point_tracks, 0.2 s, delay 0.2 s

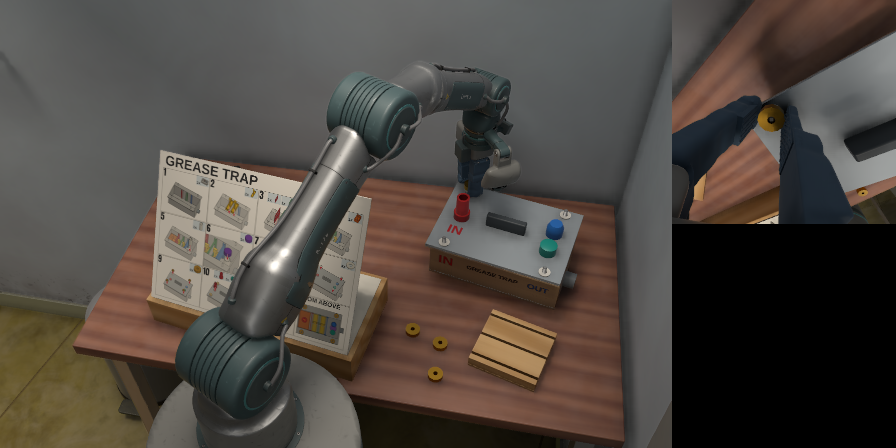R 290 -73 1525, 6 69 72, 32 67 -67, 27. Base. Camera 1197, -6 -69 -72
0: (477.7, 144.2, 1.439)
1: (468.1, 181.1, 1.541)
2: (478.2, 195.3, 1.510)
base: (0.000, 0.000, 0.000)

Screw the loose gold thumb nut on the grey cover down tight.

0: (473.0, 144.6, 1.438)
1: (469.5, 185.3, 1.531)
2: (467.6, 191.7, 1.518)
